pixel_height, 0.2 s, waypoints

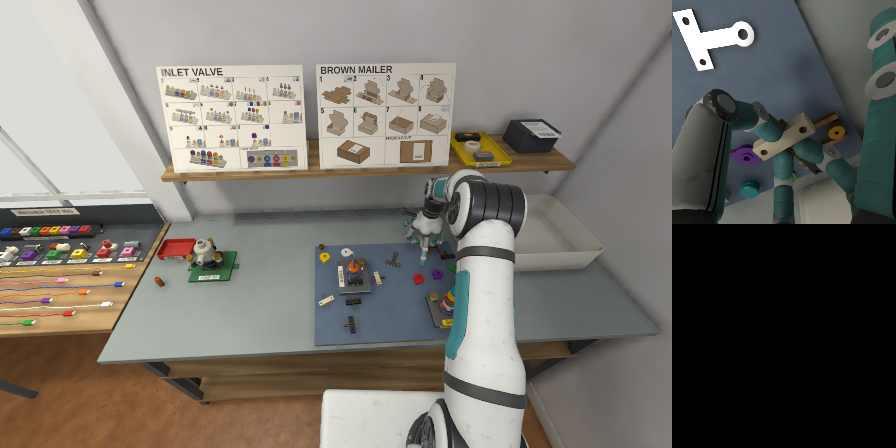R 326 770 673, 1 100 0, 99 -1 12, 17, tips 0 -15 131, 98 -32 140, 10 13 133, -10 14 132, -97 -32 142. Base. Camera 857, 0 71 71, 100 0 0

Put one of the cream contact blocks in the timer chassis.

R419235133500475501485t500503498i495502503m496496496r503497498l498499498 B500500500
